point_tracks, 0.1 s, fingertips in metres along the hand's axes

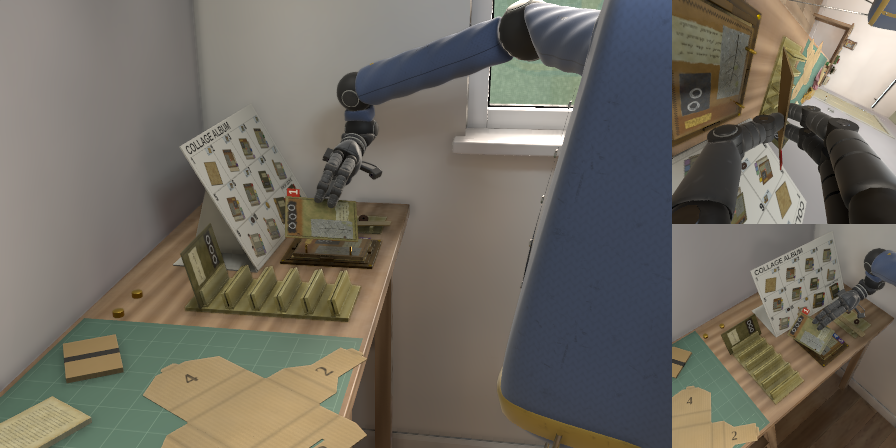R -21 -49 1657, -31 66 -68, 19 -66 -73, 0, tips 0 -10 176, 15 9 178, -15 9 178. Base. Camera 654, -2 -94 -35
0: (342.1, 165.2, 1.739)
1: (324.1, 203.0, 1.664)
2: (325.9, 196.6, 1.649)
3 thumb: (0.000, -0.010, 0.176)
4 index: (0.015, 0.009, 0.178)
5 middle: (-0.015, 0.009, 0.178)
base: (0.000, 0.000, 0.000)

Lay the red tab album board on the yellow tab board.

0: (356.5, 172.5, 1.772)
1: (333.8, 206.1, 1.696)
2: (334.4, 199.1, 1.683)
3 thumb: (0.000, 0.000, 0.171)
4 index: (0.015, 0.000, 0.174)
5 middle: (-0.015, 0.002, 0.175)
